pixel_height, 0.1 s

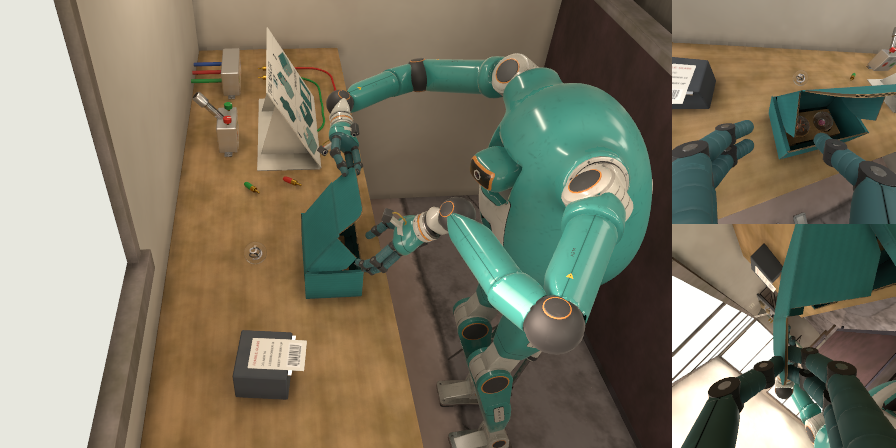R 47 900 1203, 7 23 -97, 65 73 22, 0, tips 0 -7 144, 12 8 146, -12 6 146. L 92 943 982, -69 67 27, 21 -18 96, 66, tips 0 42 146, 12 -41 147, -12 -41 147. Base. Camera 1129, 2 66 75, 100 -2 0

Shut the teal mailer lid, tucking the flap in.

R348175220498499519500t500527482i500476487m500476486 L369247198489515500501t500501500i500500500m500500500 B500500500
